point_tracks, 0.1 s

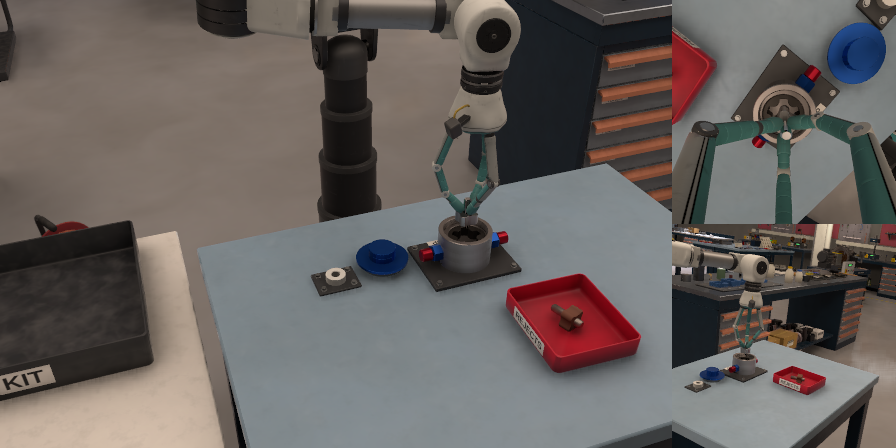R 212 -29 1126, 1 83 55, -42 -49 76, 7, tips 0 -7 198, 9 6 199, -10 5 199. Camera 730, -4 -83 -56
0: (474.2, 137.8, 1.060)
1: (471.6, 209.1, 1.116)
2: (462.3, 201.2, 1.136)
3: (0.000, -0.007, 0.198)
4: (0.009, 0.006, 0.199)
5: (-0.010, 0.005, 0.199)

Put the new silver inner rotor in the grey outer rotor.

0: (474.0, 140.3, 1.062)
1: (470.9, 210.9, 1.120)
2: (462.6, 203.8, 1.138)
3: (0.000, 0.004, 0.194)
4: (-0.010, -0.005, 0.191)
5: (0.009, -0.004, 0.191)
